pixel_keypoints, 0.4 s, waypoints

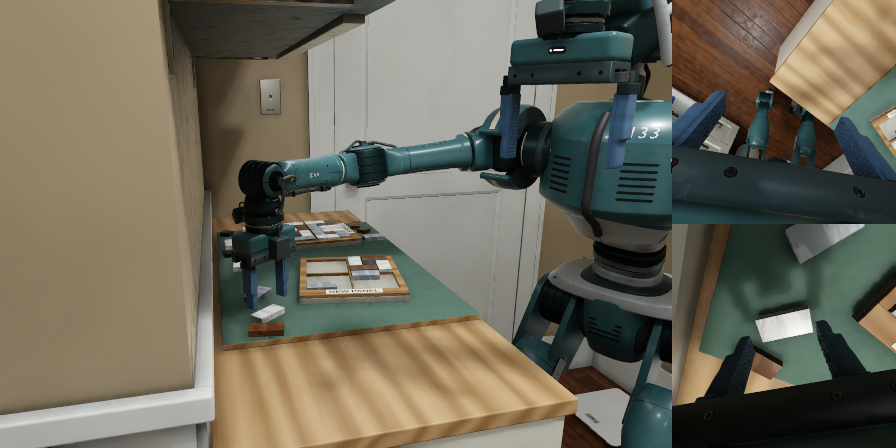R -122 127 873, 1 97 25, 61 -21 77, 63. L 248 -81 550, 1 97 25, -64 -19 74, 110. Base. Camera 398, -1 -97 -25

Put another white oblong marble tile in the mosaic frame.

R429526509413634506449609512 L731222500
